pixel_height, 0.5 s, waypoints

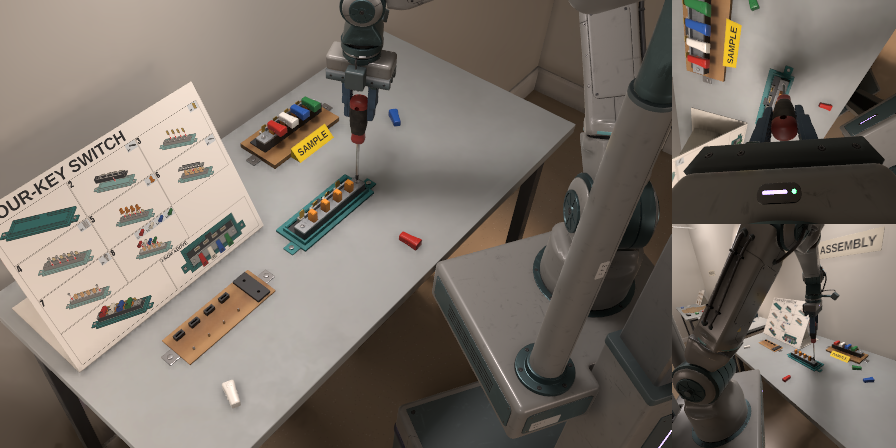R 47 866 1045, 0 100 0, 96 0 -29, 31. Base. Camera 1076, 0 75 67, 100 -1 0

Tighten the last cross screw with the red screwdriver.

R358112204500518500491 B500500500
